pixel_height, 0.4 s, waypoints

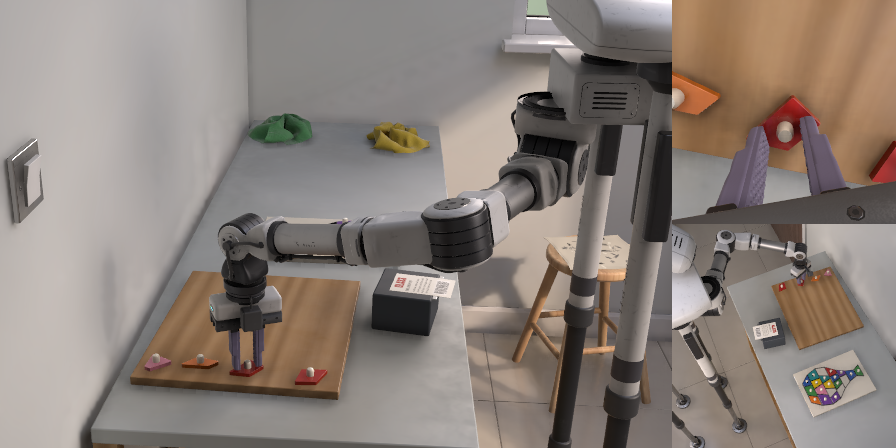R -137 812 1370, 0 100 0, 94 0 35, 26. Base. Camera 851, 1 38 92, 100 -2 0

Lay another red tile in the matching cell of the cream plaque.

R246360036500500500483 B500500500
